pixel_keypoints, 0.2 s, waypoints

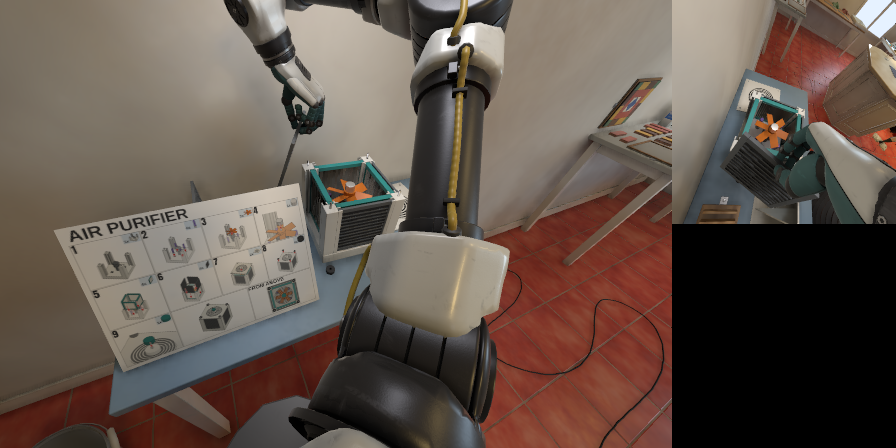R -84 -217 569, -30 61 74, 95 15 26, 1, tips 17 42 122, 22 59 125, 3 57 122, -10 40 66, -22 39 60. Base. Head -64 42. Camera 610, 9 -71 -70

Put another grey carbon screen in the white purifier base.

R482251475473345480480346478t501515493i499492497m501494497r500500500l500500499 B500500500 E501500
